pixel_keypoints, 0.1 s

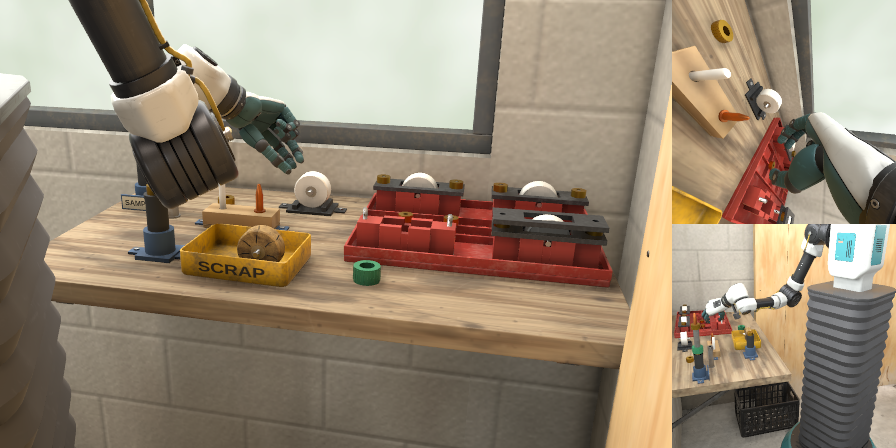R -79 -104 1110, 65 75 11, 21 -32 92, 40, tips 15 19 125, 24 74 125, 6 74 125, -10 41 66, -22 40 59. Base. Camera 406, 1 -94 -34

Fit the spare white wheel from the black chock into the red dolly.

R418317546457403546466389548t500499500i500501500m500500500r500500500l501500501 B500500500
